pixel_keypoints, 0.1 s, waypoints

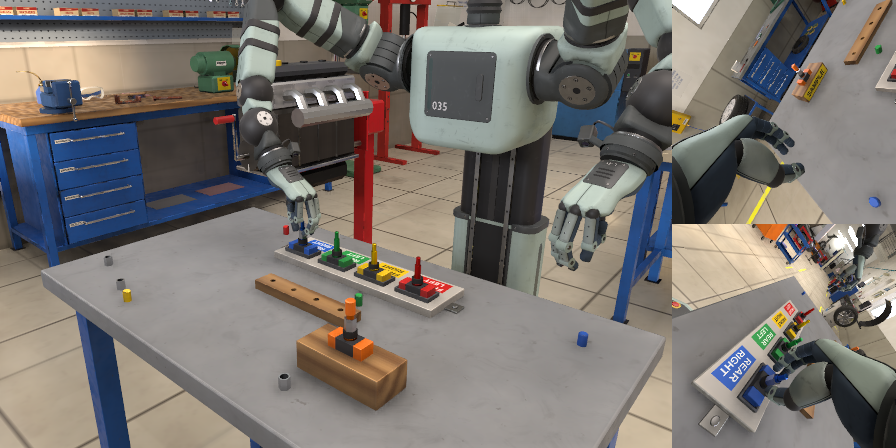R -63 7 1013, 1 94 33, 72 23 -66, 19, tips 12 24 104, 20 55 105, 5 55 105, -8 34 55. L 288 38 655, 1 94 34, 84 -19 51, 22, tips 12 -22 105, 20 -56 105, 5 -56 105, -9 -34 55. Base. Camera 411, 0 -94 -34

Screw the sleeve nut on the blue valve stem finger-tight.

R463410499456503490474504511t500500500i499500500m500500500r500500500 L753400500748542498729551502t500499499i500500500m500501500r500500500 B501500500
